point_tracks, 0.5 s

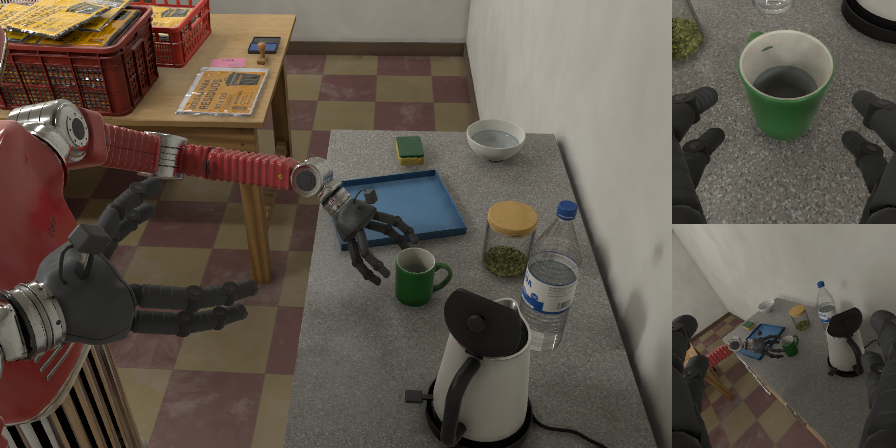R -141 24 669, 64 -32 70, 68 66 -33, 126, tips 18 -74 147, 18 74 147, -18 74 147, -18 -74 147. L 119 70 1406, 71 70 -2, -54 53 -65, 102, tips 18 59 147, 18 -58 147, -18 -58 147, -18 58 147. Camera 1011, -2 -78 -62
0: (77.6, 297.2, 0.586)
1: (144.8, 199.6, 0.693)
2: (237.4, 300.6, 0.646)
3: (0.018, -0.074, 0.147)
4: (0.018, 0.074, 0.147)
5: (-0.018, 0.074, 0.147)
6: (-0.018, -0.074, 0.147)
10: (351.5, 215.8, 1.408)
11: (378.4, 274.8, 1.367)
12: (407.6, 241.0, 1.446)
13: (0.018, 0.059, 0.147)
14: (0.018, -0.058, 0.147)
15: (-0.018, -0.058, 0.147)
16: (-0.018, 0.058, 0.147)

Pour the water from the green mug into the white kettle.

0: (78.1, 297.5, 0.586)
1: (145.1, 199.7, 0.693)
2: (237.9, 300.8, 0.646)
10: (369.1, 234.1, 1.406)
11: (398.3, 291.8, 1.368)
12: (423.6, 260.4, 1.439)
13: (0.018, 0.052, 0.147)
14: (0.018, -0.052, 0.147)
15: (-0.018, -0.052, 0.147)
16: (-0.018, 0.052, 0.147)
